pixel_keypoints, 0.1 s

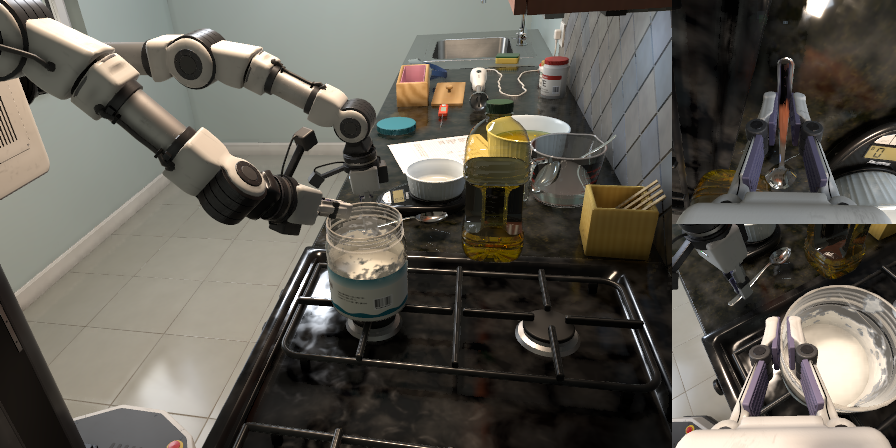R 5 -23 843, 63 9 77, 72 28 -63, 5. L 70 -1 1074, 16 86 48, -8 -47 88, 12. Camera 567, -9 -87 -48

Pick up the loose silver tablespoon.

R450463502498475500507480504 L524394479531477470533482478
